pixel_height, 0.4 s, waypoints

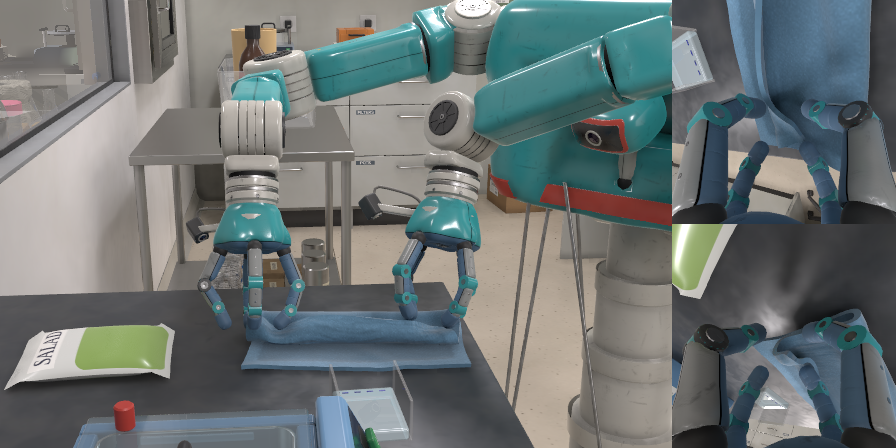R -95 362 833, 1 91 -42, 99 7 16, 45, tips 0 -29 123, 29 0 123, 0 29 123, -30 0 123. L 101 356 834, -20 89 -42, -59 23 77, 44, tips 0 29 123, 29 0 123, 0 -29 123, -29 0 123. Camera 396, 0 29 96, 100 1 0

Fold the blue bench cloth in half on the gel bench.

R247329039500500500499t500500500i500500500m500499500r501500500 L434323042500500500499t500500500i500500500m500500500r500500500
